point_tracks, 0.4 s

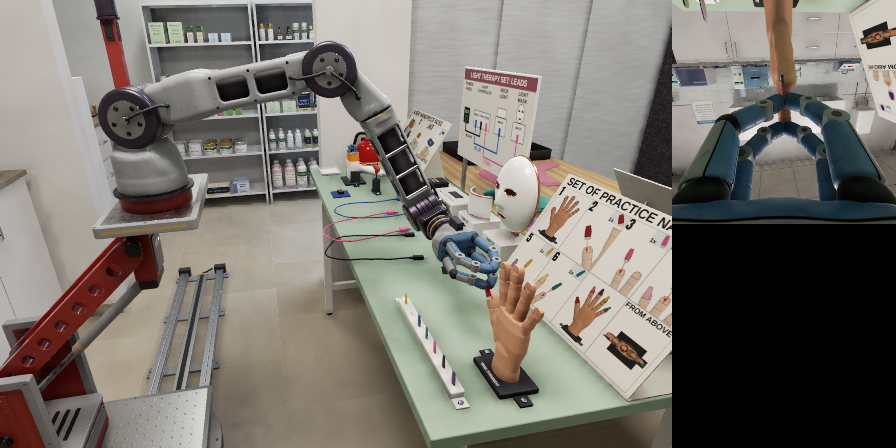R 279 95 795, 30 50 -81, 95 -15 26, 0, tips 18 -5 144, 18 6 146, -18 4 145, -18 -4 145. Base. Camera 577, -3 -92 -40
0: (451.8, 239.9, 0.893)
1: (481.0, 275.4, 0.793)
2: (490.2, 273.4, 0.798)
3: (0.018, -0.005, 0.144)
4: (0.018, 0.006, 0.146)
5: (-0.018, 0.004, 0.145)
6: (-0.018, -0.004, 0.145)
base: (0.000, 0.000, 0.000)

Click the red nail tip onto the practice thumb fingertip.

0: (452.5, 245.4, 0.890)
1: (481.8, 281.7, 0.790)
2: (491.1, 279.7, 0.795)
3: (0.018, 0.024, 0.124)
4: (0.020, -0.038, 0.110)
5: (-0.018, -0.037, 0.110)
6: (-0.018, 0.037, 0.110)
